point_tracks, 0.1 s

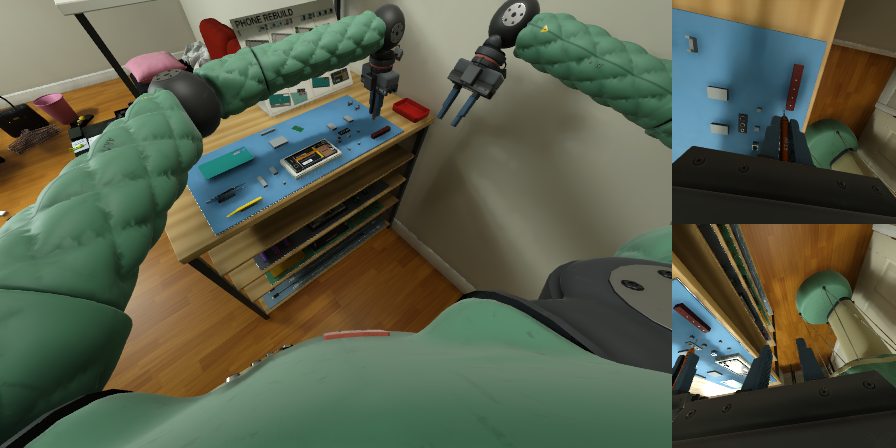R 304 -286 605, -39 73 55, 62 66 -43, 34. L 126 -368 727, 0 56 83, 58 67 -46, 12. Base. Camera 505, 0 -55 -83
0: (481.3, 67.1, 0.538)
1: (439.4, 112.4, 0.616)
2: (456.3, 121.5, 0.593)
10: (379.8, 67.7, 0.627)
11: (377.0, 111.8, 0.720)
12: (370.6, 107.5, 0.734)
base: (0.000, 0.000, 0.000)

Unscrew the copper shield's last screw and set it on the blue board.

0: (481.3, 67.2, 0.539)
1: (439.5, 112.4, 0.617)
2: (456.3, 121.6, 0.593)
10: (386.9, 66.0, 0.633)
11: (381.0, 109.3, 0.728)
12: (378.7, 106.0, 0.739)
